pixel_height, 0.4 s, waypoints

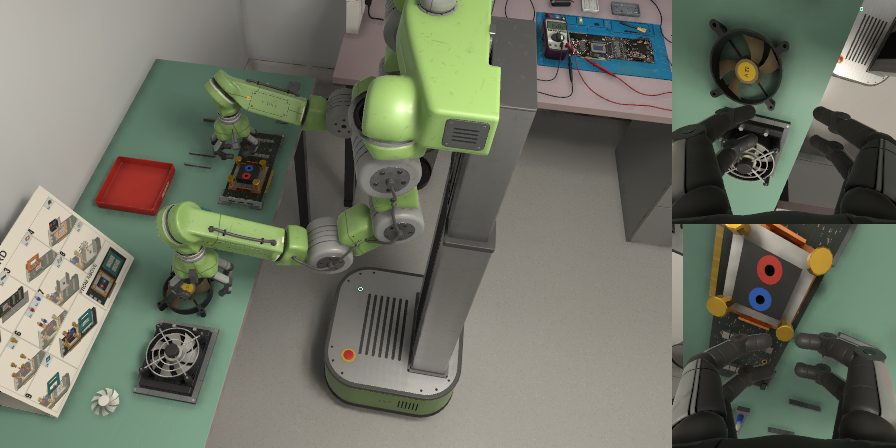R -282 1245 1131, -2 100 7, -97 0 -25, 22, tips 19 -19 131, 18 19 131, -18 19 131, -18 -19 130. L -301 1180 659, 0 100 0, 100 0 6, 61, tips 18 38 141, 18 -38 140, -18 -39 140, -18 39 140. Base. Camera 1295, 0 82 58, 100 0 0

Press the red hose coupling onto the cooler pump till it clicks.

R242124078500480499499t500500500i500500500m500500500r500500500 L204286114500500500501t500500500i500500500m500500500r500500500 B500500500
